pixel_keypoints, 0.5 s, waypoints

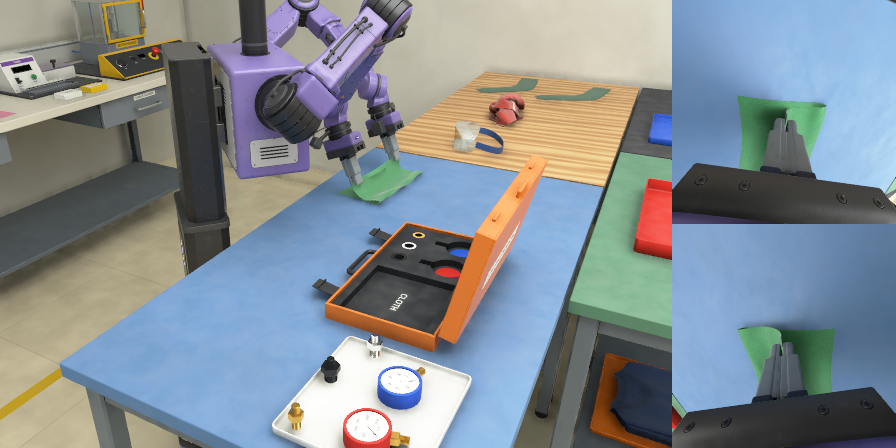R 53 -116 1575, 33 92 22, -76 12 63, 2. L 170 -197 1738, 32 92 22, 77 -12 -63, 2. Base. Camera 643, 0 -90 -45

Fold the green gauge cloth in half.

R499379511517441511513443508 L539349511555406511551407507 B500500500
